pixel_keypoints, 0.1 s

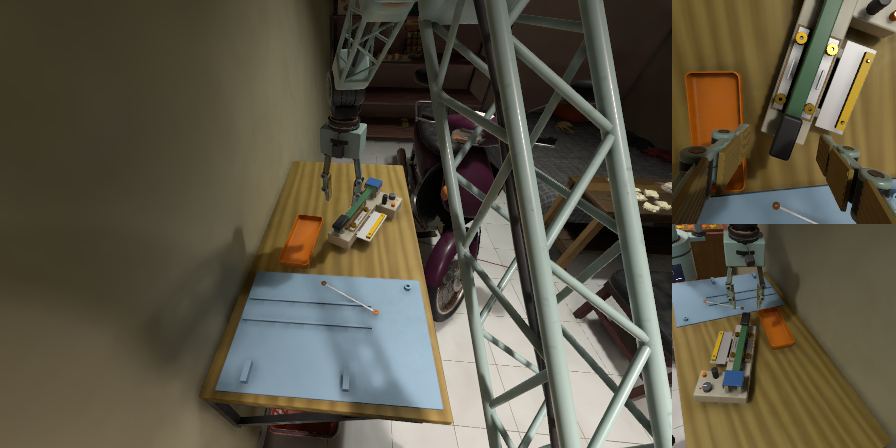R 20 -97 909, -1 75 66, 95 22 -23, 80. Camera 760, 0 -74 -68

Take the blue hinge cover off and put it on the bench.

R515399546500441544527449542
